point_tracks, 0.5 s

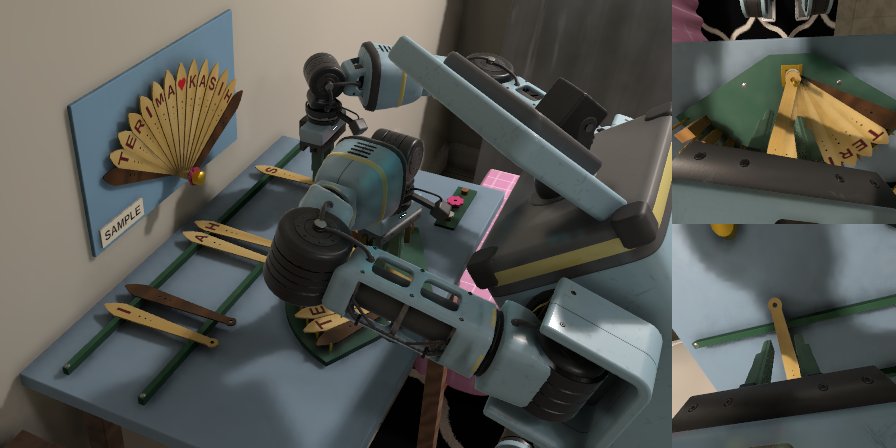R -27 -102 1658, -3 82 57, -43 51 -75, 29. L 86 65 1395, -2 82 57, -64 43 -64, 30. Base. Camera 1700, 3 -82 -57
0: (322.5, 117.9, 1.589)
1: (326.9, 166.0, 1.676)
2: (316.0, 177.5, 1.639)
10: (390.3, 201.7, 1.327)
11: (377.1, 268.4, 1.380)
12: (395.0, 254.8, 1.411)
base: (0.000, 0.000, 0.000)

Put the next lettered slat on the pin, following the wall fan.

10: (342.8, 174.2, 1.323)
11: (332.3, 242.4, 1.376)
12: (349.4, 228.4, 1.409)
